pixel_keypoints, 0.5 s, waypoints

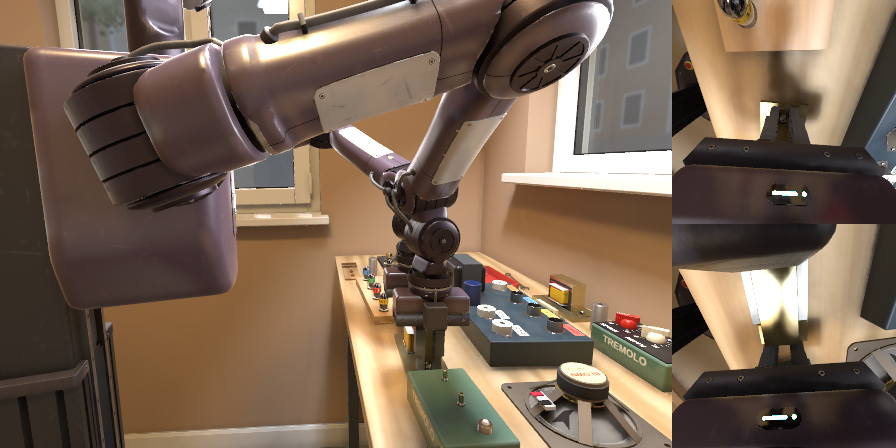R 149 225 592, 2 99 15, 100 -1 -2, 15. L 151 206 716, 2 99 15, 100 -1 -2, 15. Base. Camera 338, -2 -99 -15

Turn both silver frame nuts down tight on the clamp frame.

R594599503584709488600701517 L575567500581652512567658488 B500500500
